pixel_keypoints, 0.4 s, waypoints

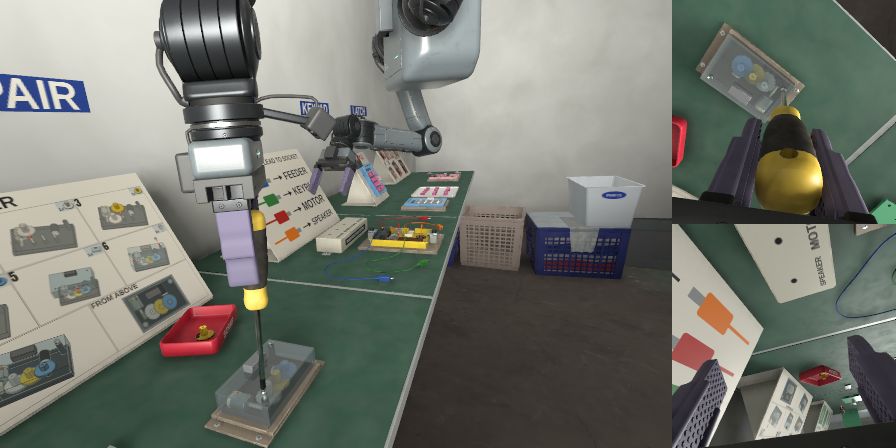R -23 -97 1001, -27 92 -30, 84 7 -53, 94. L -90 40 360, 8 96 26, 9 25 -96, 36. Base. Camera 320, -7 -96 -25

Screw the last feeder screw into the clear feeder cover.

R502393500 L394390505404575557417563456 B500500500
